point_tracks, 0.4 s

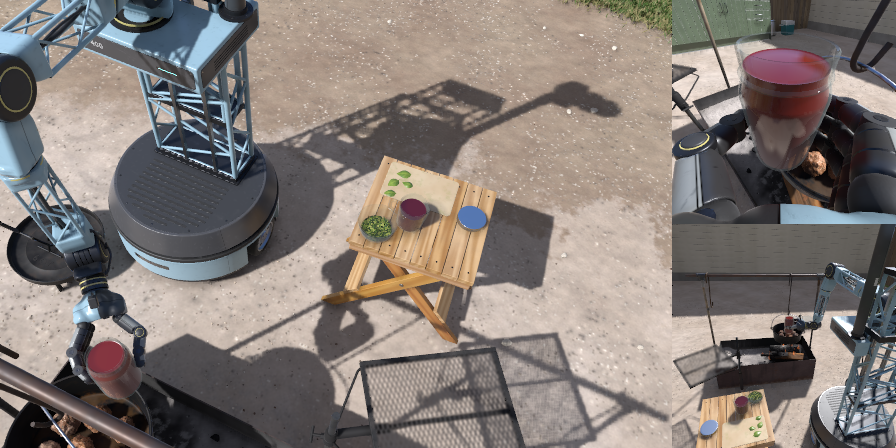R -501 321 1289, 32 92 -22, -93 26 -26, 85, tips 0 -56 176, 30 51 178, 0 53 178, -30 51 178. Camera 1937, 7 -55 -83
0: (100.4, 314.3, 1.314)
1: (136.5, 357.7, 1.302)
2: (88.5, 372.9, 1.275)
3: (0.000, -0.056, 0.176)
4: (0.030, 0.051, 0.178)
5: (0.000, 0.053, 0.178)
6: (-0.030, 0.051, 0.178)

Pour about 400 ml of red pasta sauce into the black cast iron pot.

0: (83.0, 319.6, 1.312)
1: (110.1, 367.8, 1.292)
2: (67.8, 376.8, 1.274)
3: (0.000, -0.025, 0.171)
4: (0.030, 0.034, 0.176)
5: (0.000, 0.034, 0.176)
6: (-0.030, 0.034, 0.176)
